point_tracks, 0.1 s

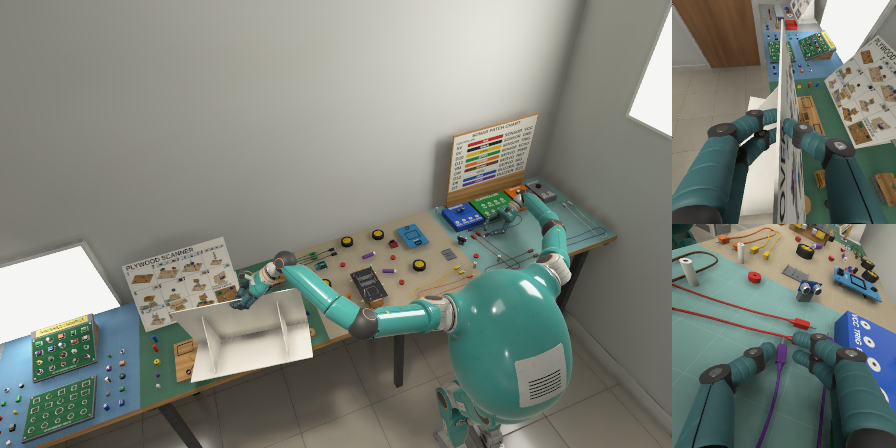R 740 32 2084, -71 70 7, -64 -68 36, 18, tips 0 -18 145, 12 17 147, -12 17 147. L -326 254 1410, -72 58 37, -15 -65 74, 0, tips 0 6 144, 12 -11 145, -12 -5 146. Base. Camera 2305, -8 -75 -66
0: (506.8, 212.1, 2.075)
1: (491.4, 232.3, 2.077)
2: (485.4, 226.8, 2.091)
3: (0.000, -0.018, 0.145)
4: (0.012, 0.017, 0.147)
5: (-0.012, 0.017, 0.147)
10: (259.4, 281.1, 1.366)
11: (235.1, 298.4, 1.417)
12: (235.0, 303.2, 1.403)
13: (0.000, 0.006, 0.144)
14: (0.012, -0.011, 0.145)
15: (-0.012, -0.005, 0.146)
base: (0.000, 0.000, 0.000)

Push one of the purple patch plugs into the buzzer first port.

0: (506.4, 213.4, 2.081)
1: (491.1, 233.5, 2.083)
2: (485.1, 228.1, 2.096)
4: (0.012, 0.018, 0.147)
10: (259.5, 281.0, 1.365)
11: (235.2, 298.2, 1.417)
12: (235.1, 303.1, 1.402)
13: (0.000, -0.020, 0.128)
14: (0.012, 0.006, 0.137)
15: (-0.012, 0.026, 0.124)
